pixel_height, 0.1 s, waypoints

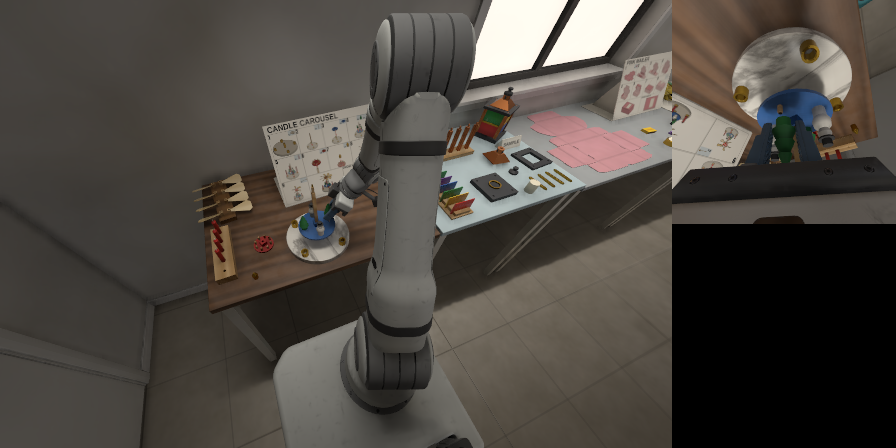R -23 606 541, -50 86 7, -15 0 -99, 28. Base. Camera 728, 0 78 63, 100 0 0

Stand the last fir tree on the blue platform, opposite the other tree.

R328213111500501500494 B500500500
